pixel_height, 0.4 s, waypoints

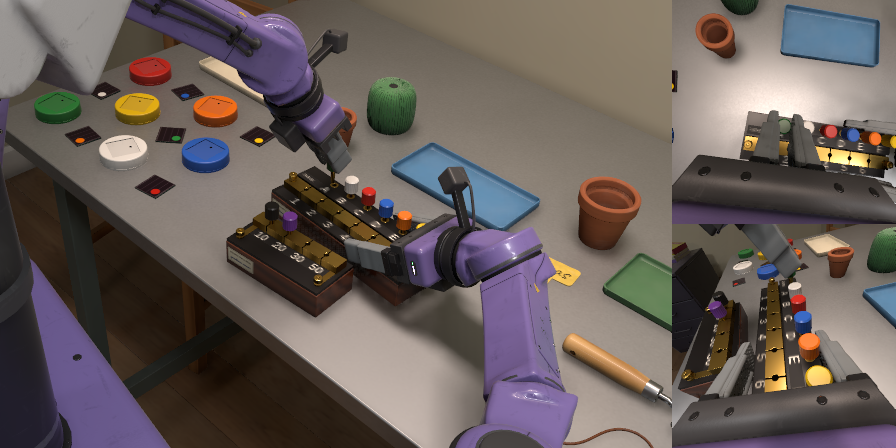R 91 686 847, -62 40 68, 74 0 67, 75. L 30 634 946, 38 86 34, 67 0 -74, 16. Camera 732, 3 62 78, 100 -5 0

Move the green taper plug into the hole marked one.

R378243033499500499490 L307160094499500500484
